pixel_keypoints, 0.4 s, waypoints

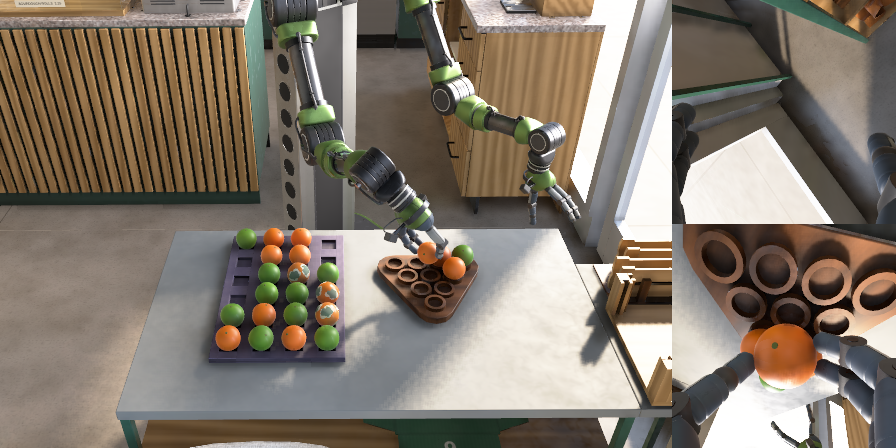R 205 56 1471, 36 67 65, -70 -27 66, 43, tips 0 -30 145, 12 30 147, -12 30 146. L 609 -17 1848, 36 92 12, -50 8 86, 126, tips 0 75 145, 12 -74 147, -12 -74 147. Camera 1781, -1 -81 -59

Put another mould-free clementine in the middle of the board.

R576496511599553514583544507t500505499i500495499m500495499 L700430500
